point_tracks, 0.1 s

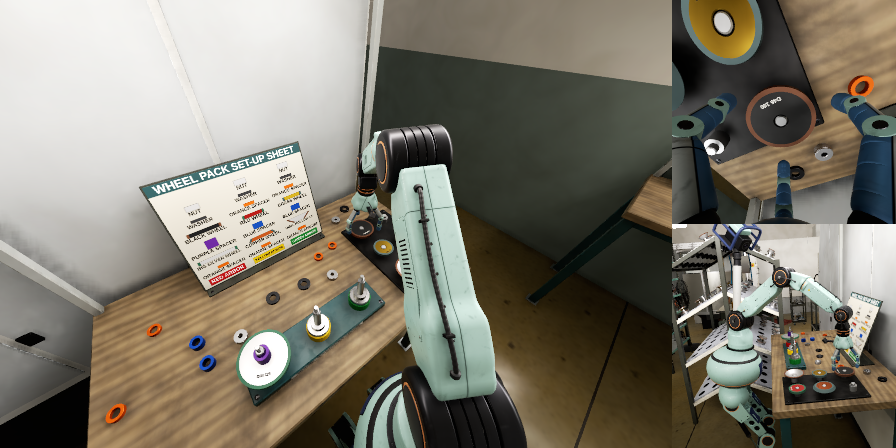R 101 -3 880, -1 73 68, -94 -24 24, 117, tips 0 -66 147, 58 33 147, -58 33 146. Base. Head -36 44. Camera 1536, 0 -72 -69
0: (363.9, 197.6, 0.798)
1: (378.0, 226.5, 0.864)
2: (344.3, 218.2, 0.896)
3: (0.000, -0.066, 0.147)
4: (0.058, 0.033, 0.147)
5: (-0.058, 0.033, 0.146)
base: (0.000, 0.000, 0.000)
head: (-0.636, 0.765)

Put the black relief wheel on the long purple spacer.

0: (364.3, 199.6, 0.809)
1: (378.2, 227.8, 0.876)
2: (344.9, 219.5, 0.908)
